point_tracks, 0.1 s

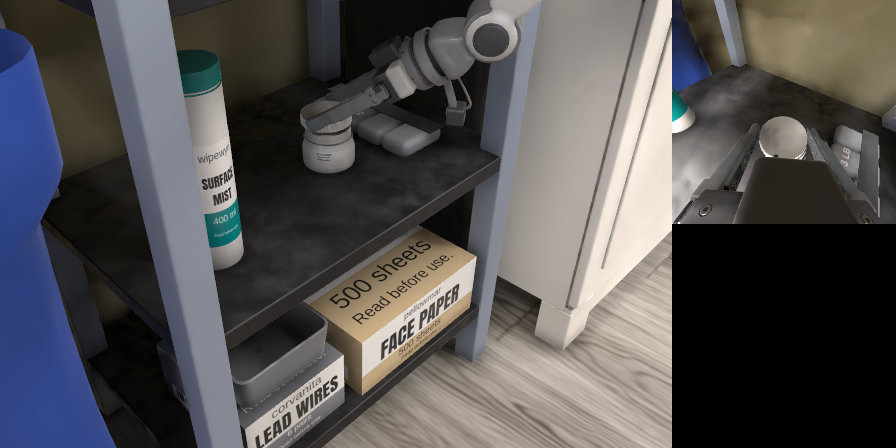R -13 -152 892, -78 29 55, 32 -57 76, 67. Camera 925, -2 -80 -60
0: (401.2, 71.3, 0.826)
1: (314.3, 123.7, 0.859)
2: (335.9, 94.9, 0.925)

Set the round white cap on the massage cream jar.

0: (402.2, 70.3, 0.830)
1: (317.1, 120.3, 0.867)
2: (336.2, 95.4, 0.925)
